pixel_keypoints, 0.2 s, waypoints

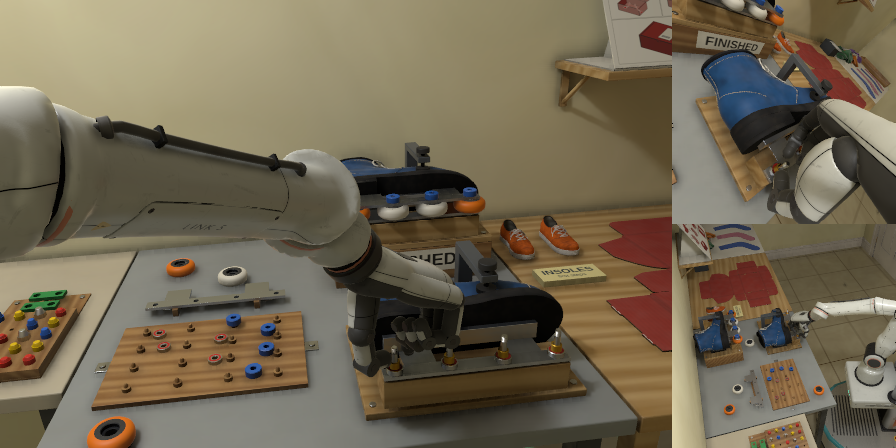R 79 176 716, 5 92 38, 80 -27 54, 9, tips 24 45 155, 25 89 157, 9 61 104, -14 58 93, -31 56 84. Base. Camera 516, -5 -92 -38

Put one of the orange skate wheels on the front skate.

R559560488553692491568680488t500500500i500500500m500500501r500499501l501499501
